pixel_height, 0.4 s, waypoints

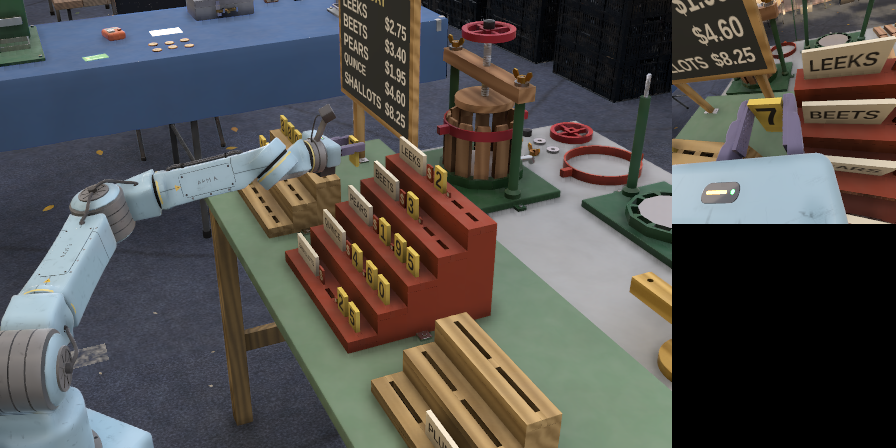R 24 665 1533, 85 6 52, 52 0 -85, 33. Base. Camera 893, -1 48 88, 100 3 0

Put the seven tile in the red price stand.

R398155260500500500467 B500500500
